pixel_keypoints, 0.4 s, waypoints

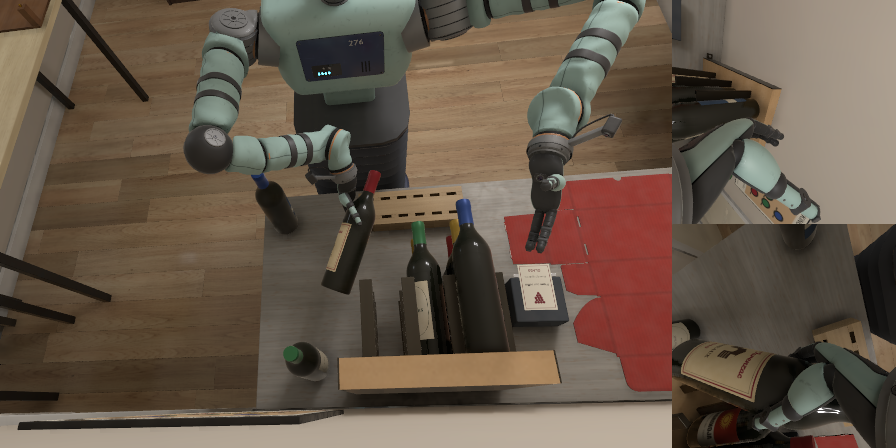R 54 -1 1029, 39 91 -16, 3 16 99, 68, tips 13 0 106, 18 81 105, 3 80 105. L 292 -10 601, -51 48 -72, -11 -86 -50, 81, tips 12 11 103, 18 -89 104, 3 -89 106. Base. Camera 1140, -12 -39 -91

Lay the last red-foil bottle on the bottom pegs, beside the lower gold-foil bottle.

R507436536535481533532498513t494523500i500472498m501483498 L715436500708440500698531500t500500500i499501500m500500500 B500500500
